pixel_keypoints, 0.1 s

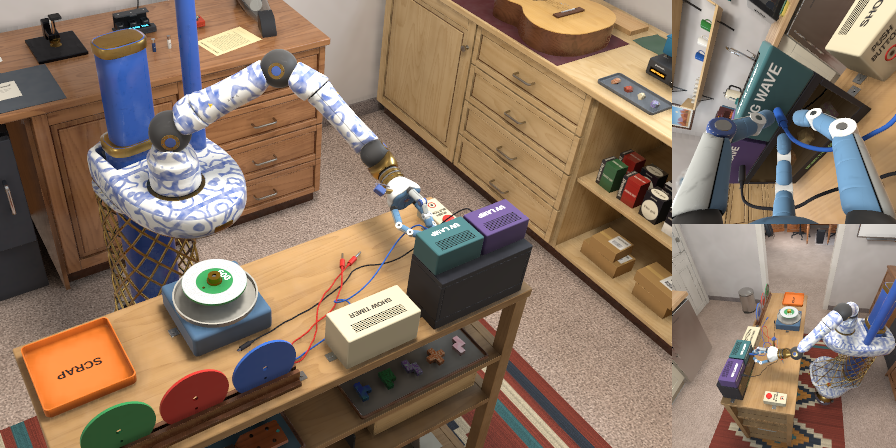R 218 9 1881, 47 76 -45, -18 58 79, 26, tips 0 -21 146, 18 10 146, -18 11 146. Base. Camera 1385, 5 -76 -64

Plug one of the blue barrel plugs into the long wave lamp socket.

R561455509588493503585511502t500500500i500500501m500500500 B500500500
